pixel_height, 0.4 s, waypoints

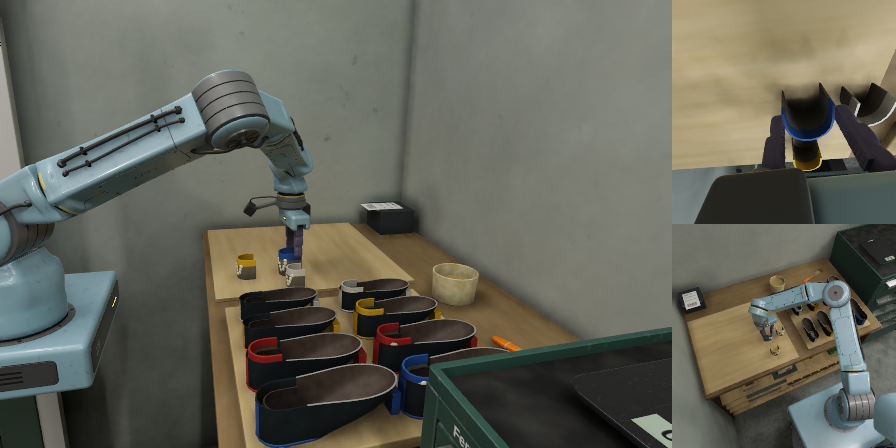R -95 345 1015, 0 100 -1, 39 -1 -92, 51. Camera 416, 1 28 96, 100 -3 0

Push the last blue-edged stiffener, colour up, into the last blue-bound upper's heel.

R290219129500500500495
